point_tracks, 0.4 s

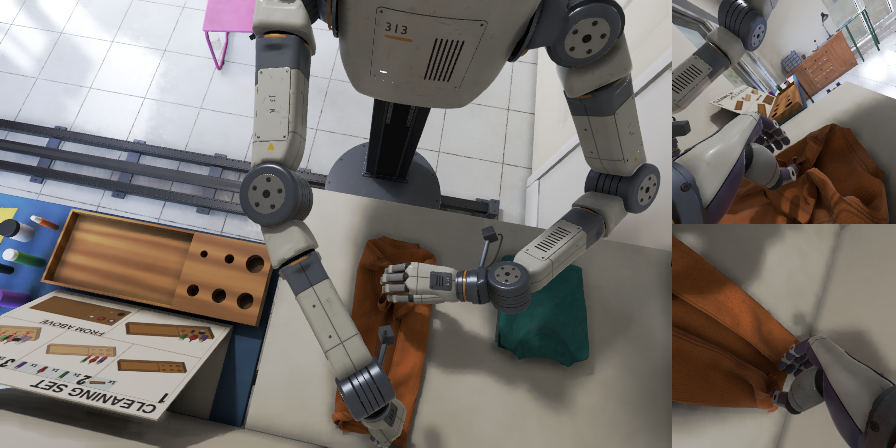R 60 365 766, -39 40 83, 84 52 15, 32, tips 15 23 125, 21 70 126, 4 71 125, -13 71 122, -27 73 109. L 133 118 830, -44 22 87, 89 24 39, 32, tips 15 -23 124, 21 -70 125, 4 -71 125, -13 -71 122, -28 -73 109. Base. Camera 893, -2 -30 -95
0: (397.7, 407.8, 0.667)
1: (354.6, 402.3, 0.762)
2: (376.7, 414.1, 0.770)
3: (0.015, 0.023, 0.125)
4: (0.021, 0.070, 0.126)
5: (0.004, 0.071, 0.125)
6: (-0.013, 0.071, 0.122)
7: (-0.027, 0.073, 0.109)
10: (434.5, 271.9, 0.726)
11: (407.3, 280.4, 0.840)
12: (387.0, 275.9, 0.820)
13: (0.015, -0.023, 0.124)
14: (0.021, -0.070, 0.125)
15: (0.004, -0.071, 0.125)
16: (-0.013, -0.071, 0.122)
17: (-0.028, -0.073, 0.109)
base: (0.000, 0.000, 0.000)

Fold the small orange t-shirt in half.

0: (398.4, 408.0, 0.664)
1: (355.1, 402.3, 0.760)
2: (377.5, 414.3, 0.767)
3: (0.015, 0.022, 0.124)
4: (0.022, 0.070, 0.125)
6: (-0.012, 0.071, 0.122)
7: (-0.028, 0.073, 0.109)
10: (434.3, 271.5, 0.722)
11: (407.4, 280.1, 0.837)
12: (386.9, 275.6, 0.817)
14: (0.021, -0.071, 0.125)
15: (0.004, -0.070, 0.125)
17: (-0.028, -0.072, 0.109)
